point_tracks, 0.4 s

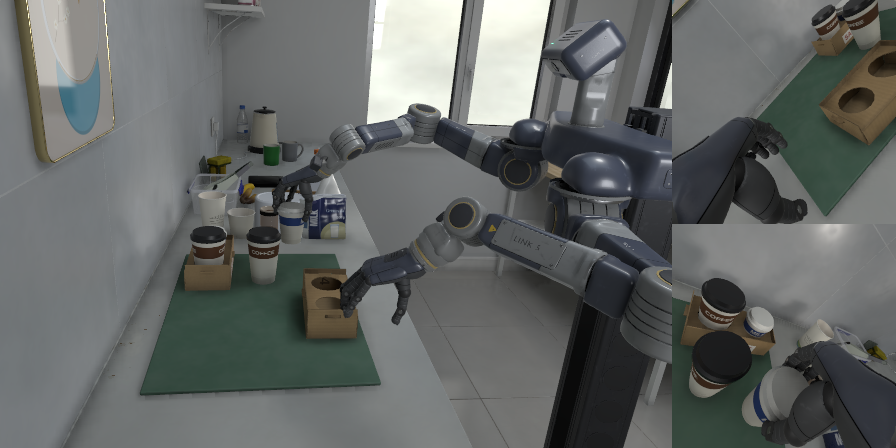R -112 -29 1316, -15 92 37, -90 -28 33, 65, tips 15 9 125, 21 89 126, 4 89 125, -13 86 121, -27 83 111. L 67 155 914, -19 92 35, 97 24 -10, 68, tips 15 -6 124, 21 -89 126, 4 -88 125, -12 -89 122, -27 -90 109. Base. Camera 584, 6 -94 -33
0: (296.7, 166.7, 1.272)
1: (305.8, 216.2, 1.302)
2: (276.7, 207.3, 1.330)
3: (0.015, 0.009, 0.125)
4: (0.021, 0.089, 0.126)
5: (0.004, 0.089, 0.125)
6: (-0.013, 0.086, 0.121)
7: (-0.027, 0.083, 0.111)
10: (387.7, 249.5, 0.872)
11: (396.7, 316.5, 0.910)
12: (348.5, 304.0, 0.918)
13: (0.015, -0.006, 0.124)
14: (0.021, -0.089, 0.126)
15: (0.004, -0.088, 0.125)
16: (-0.012, -0.089, 0.122)
17: (-0.027, -0.090, 0.109)
base: (0.000, 0.000, 0.000)

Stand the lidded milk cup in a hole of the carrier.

0: (323.0, 172.8, 1.194)
1: (330.4, 223.8, 1.230)
2: (302.3, 217.7, 1.242)
3: (0.015, 0.024, 0.124)
4: (0.020, 0.079, 0.126)
5: (0.004, 0.085, 0.125)
6: (-0.012, 0.084, 0.121)
7: (-0.028, 0.086, 0.109)
10: (388.0, 249.3, 0.872)
11: (397.0, 316.4, 0.909)
12: (348.6, 303.8, 0.918)
13: (0.015, -0.005, 0.124)
14: (0.021, -0.088, 0.125)
17: (-0.028, -0.091, 0.109)
